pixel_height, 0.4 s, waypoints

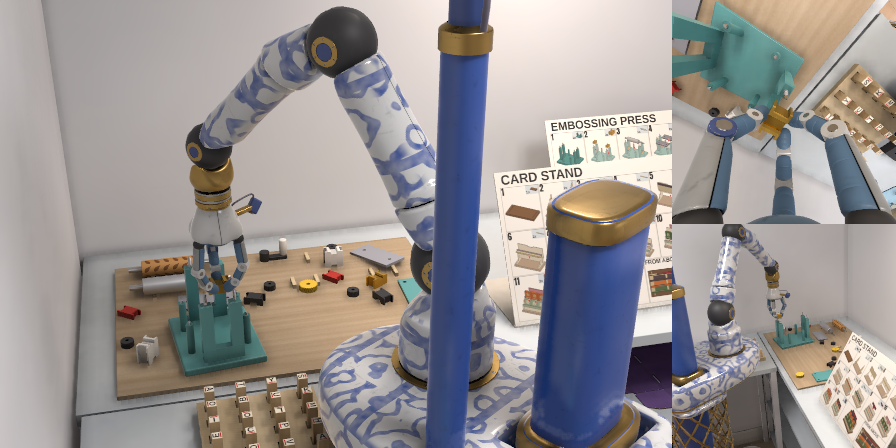R -207 752 1368, 0 100 1, 31 1 -95, 21, tips 0 -28 151, 12 6 147, -12 6 147. Base. Camera 935, 0 43 91, 100 1 0

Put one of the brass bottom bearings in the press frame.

R221312123506500504485t500509497i498494498m502494498
